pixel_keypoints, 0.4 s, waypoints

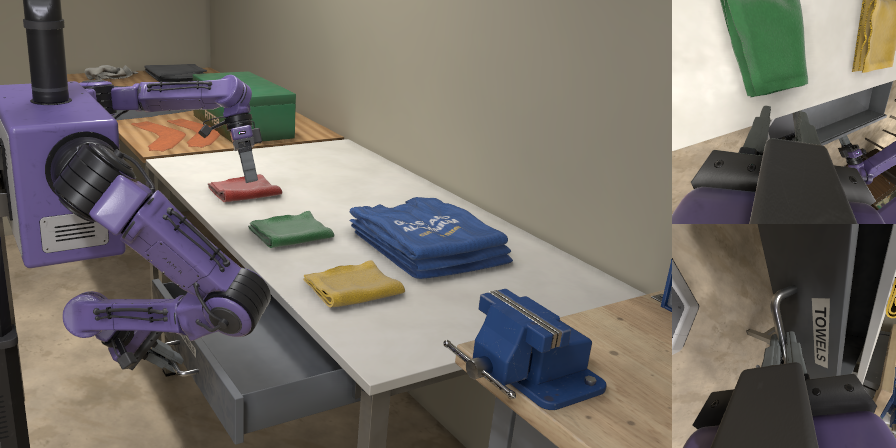R -326 275 1514, 63 52 58, 62 -79 4, 10. L -211 -116 1871, 21 98 6, 15 3 -99, 38. Base. Camera 1546, 5 -93 -37

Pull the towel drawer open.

R285667497329711498335700498 L404358500 B500500501
